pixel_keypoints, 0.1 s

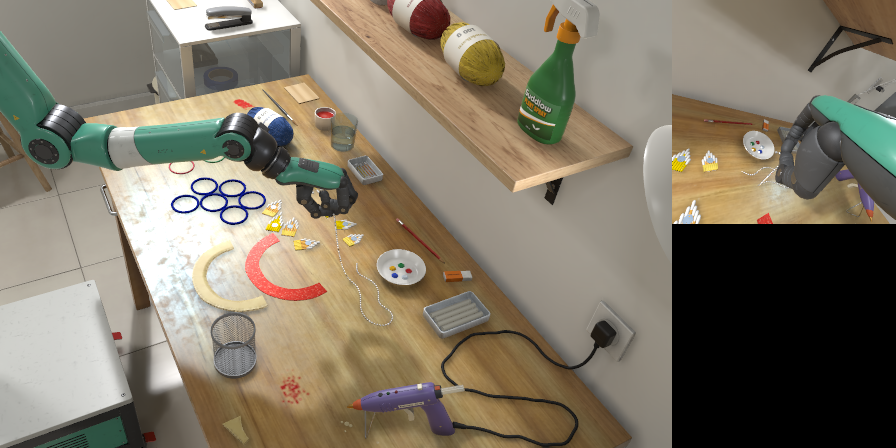R -3 -16 1374, 24 74 62, 96 -11 -24, 0, tips 24 49 134, 28 65 136, 9 56 79. Camera 1823, 6 -74 -67

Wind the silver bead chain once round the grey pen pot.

R479408457493481457502480456t501508495i501492496m500500500
